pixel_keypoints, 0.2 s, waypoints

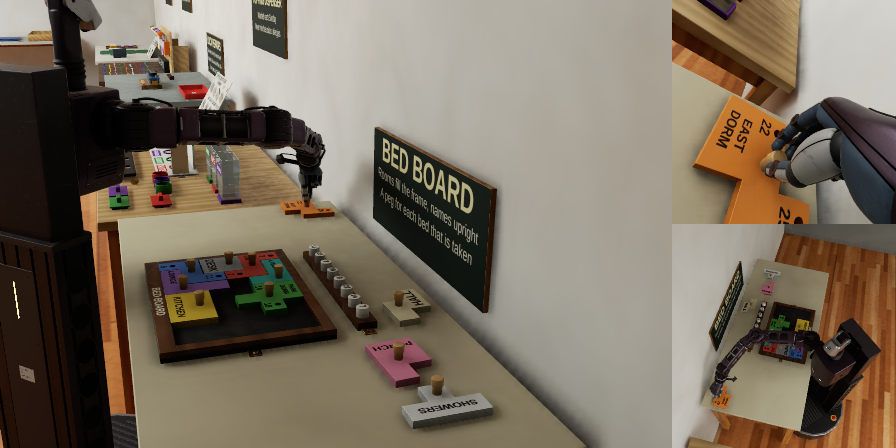R -87 -79 2123, -1 95 31, 2 -31 95, 11, tips 13 29 105, 19 52 105, 2 53 104, -8 34 53, -18 33 49. Base. Camera 641, 0 -95 -32

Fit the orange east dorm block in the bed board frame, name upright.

R469397500469459502469457498t500519493i499492497m501491496r500500500l500500500 B500500500
